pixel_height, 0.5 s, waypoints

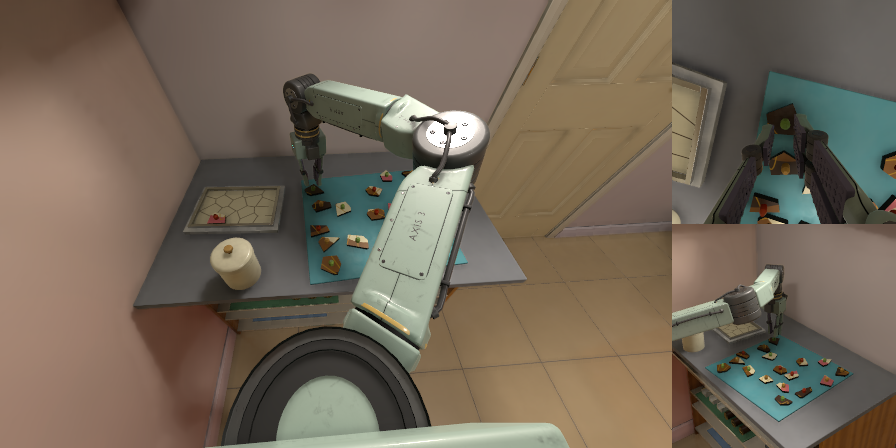R -74 480 574, 0 100 0, 93 0 37, 23. Base. Camera 541, 0 77 64, 100 0 0

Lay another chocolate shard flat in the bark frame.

R312183037500500500500 B500500500
